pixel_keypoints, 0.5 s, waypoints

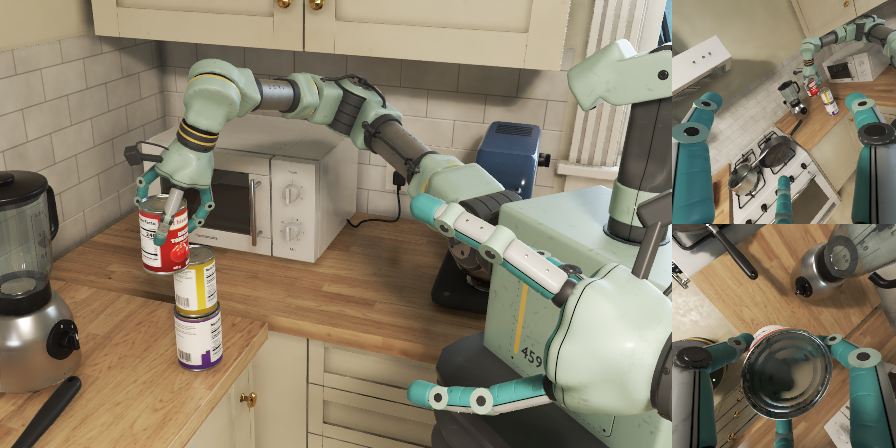R -276 0 1082, -41 82 40, -7 -46 88, 69, tips 0 -46 146, 35 21 146, -36 21 146. L 93 47 492, -69 -24 68, 72 -25 64, 142, tips 0 82 147, 71 -41 147, -71 -41 147. Camera 761, 2 -92 -40

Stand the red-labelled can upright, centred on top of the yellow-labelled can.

R367381545342489552347459538t500535488i459474476m544475476 L785683500686547500552652500
